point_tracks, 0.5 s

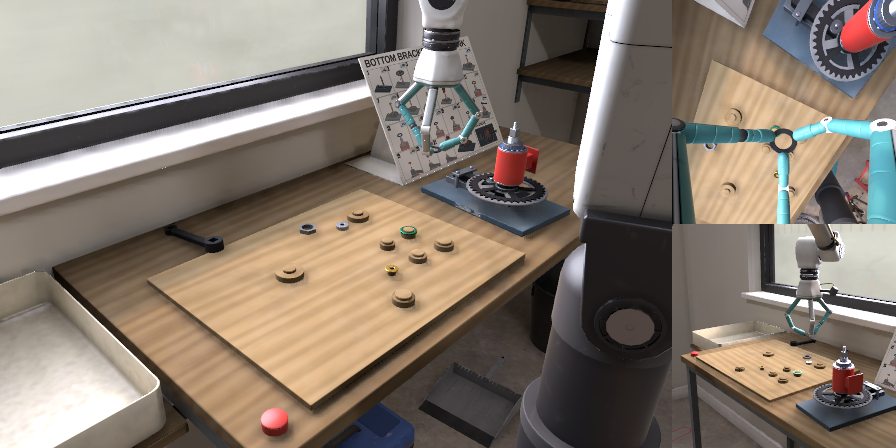R 174 -114 1062, 0 89 46, 65 35 -67, 27, tips 0 -19 166, 18 10 167, -18 10 167. Base. Camera 532, 0 -89 -46
0: (435.5, 95.9, 1.007)
1: (420.4, 157.3, 1.078)
2: (440.0, 164.4, 1.047)
3: (0.000, -0.019, 0.166)
4: (0.018, 0.010, 0.167)
5: (-0.018, 0.010, 0.167)
base: (0.000, 0.000, 0.000)

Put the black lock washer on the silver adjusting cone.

0: (494.3, 64.3, 1.055)
1: (479.5, 126.0, 1.121)
2: (493.4, 130.0, 1.100)
3: (0.000, -0.018, 0.166)
4: (0.014, 0.008, 0.165)
5: (-0.014, 0.008, 0.165)
